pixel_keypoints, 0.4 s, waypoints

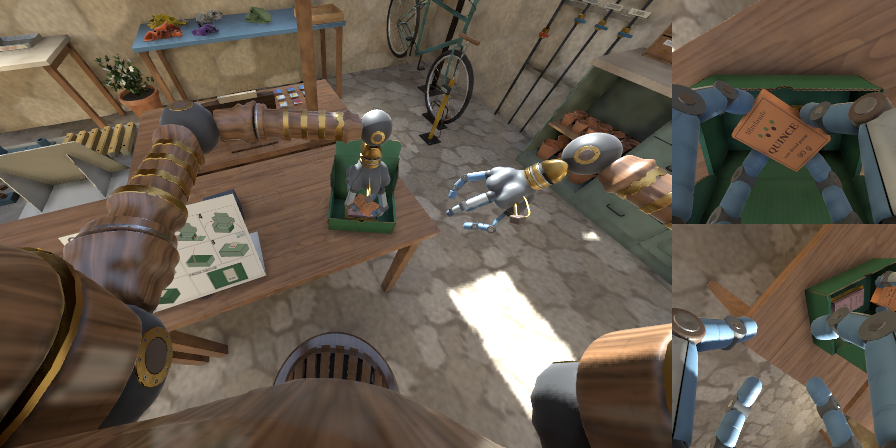R 385 -44 685, -47 35 81, -33 -92 20, 80, tips 0 -50 179, 50 0 179, 0 50 179, -49 0 179. L 97 -74 780, 0 57 82, -76 53 -37, 54, tips 0 36 178, 53 0 178, 1 -38 178, -48 0 178. Base. Camera 1541, 0 -56 -83

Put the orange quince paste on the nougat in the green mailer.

R666450500630498501618457499t500500500i500500500m500500500r500500500 L530427568520469564531457556t501490496i481499494m501514494r518503494 B500500500
